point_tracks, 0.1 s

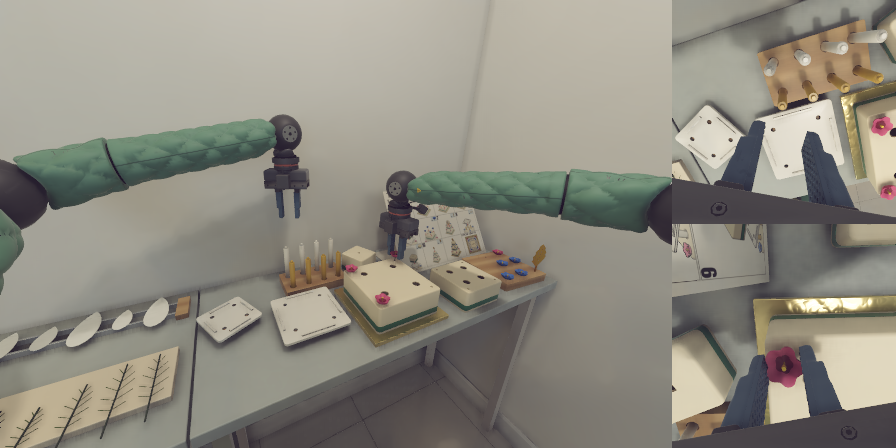R 184 90 771, 0 94 35, 60 28 -75, 28. L -129 -30 692, 0 94 35, 100 3 -8, 34. Base. Head 4 20. Camera 466, 0 -94 -35
0: (398.1, 215.3, 0.729)
1: (388.7, 249.3, 0.789)
2: (400.7, 254.9, 0.753)
10: (285.4, 168.6, 0.650)
11: (297.9, 212.5, 0.690)
12: (279.0, 212.0, 0.695)
base: (0.000, 0.000, 0.000)
head: (0.076, 0.346)

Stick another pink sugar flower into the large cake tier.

0: (397.9, 218.2, 0.733)
1: (388.9, 252.0, 0.791)
2: (400.1, 257.4, 0.757)
10: (285.5, 168.6, 0.650)
11: (298.0, 212.6, 0.690)
12: (279.1, 212.0, 0.695)
